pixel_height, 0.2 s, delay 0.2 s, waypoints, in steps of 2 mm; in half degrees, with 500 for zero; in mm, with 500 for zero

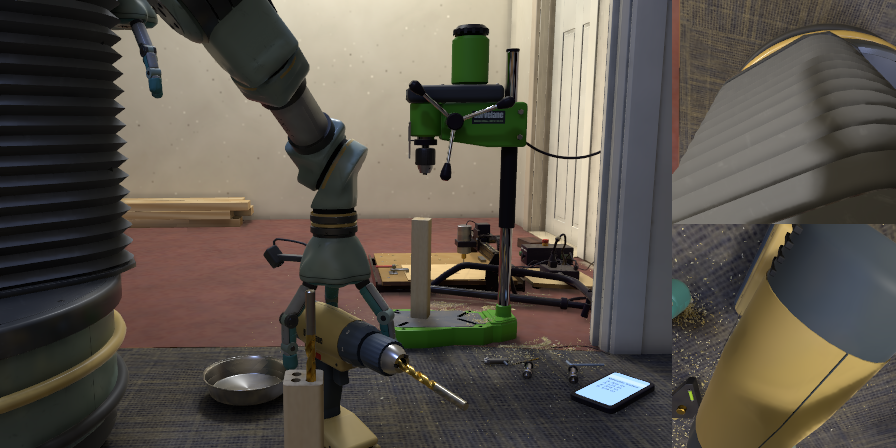R -2 286 763, 1 100 -2, 82 0 57, 119, tips 0 -68 147, 58 34 146, -58 34 147. L -318 -58 965, 0 100 0, 71 0 -70, 142, tips 0 82 147, 71 -41 147, -71 -41 147. Camera 458, 0 16 99, 100 1 0

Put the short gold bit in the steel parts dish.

R337342089500500500499t500500500i500500500m500500500 L127087258500500500500
